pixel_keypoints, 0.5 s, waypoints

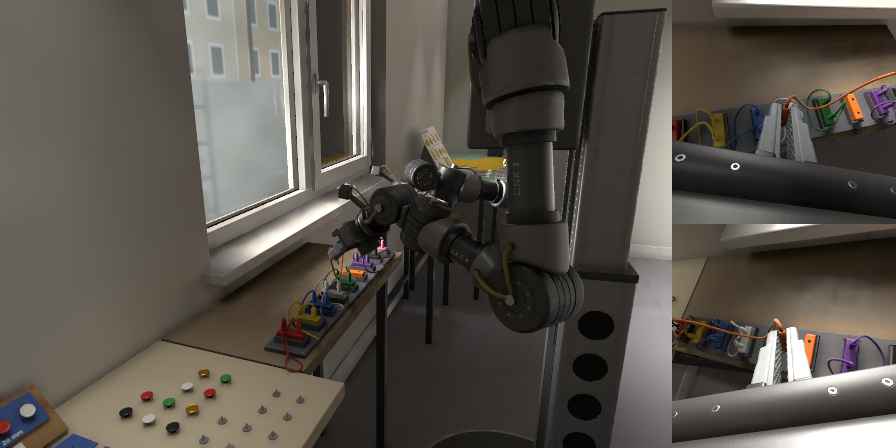R 62 12 1206, -75 66 8, 0 -12 99, 8. L 1 63 1030, -53 49 70, 70 -21 68, 8. Base. Camera 1235, -2 -96 -27

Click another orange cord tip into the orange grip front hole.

R557459500523506503523505496 L530503499503540497496543502 B500500364
